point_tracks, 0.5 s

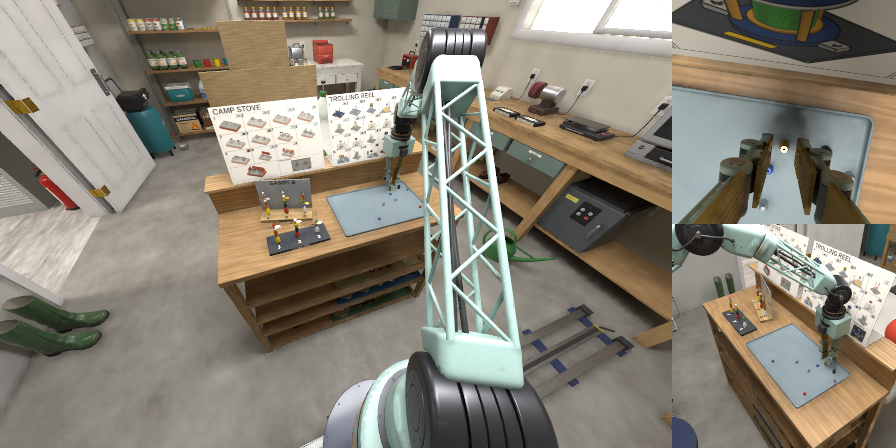R 292 -225 1189, -1 72 69, 94 -23 25, 28. Camera 1582, 0 -71 -70
0: (394.3, 159.8, 1.106)
1: (386.1, 181.4, 1.183)
2: (393.9, 179.7, 1.195)

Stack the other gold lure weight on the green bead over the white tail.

0: (394.0, 160.7, 1.108)
1: (385.9, 182.0, 1.187)
2: (393.8, 180.3, 1.198)
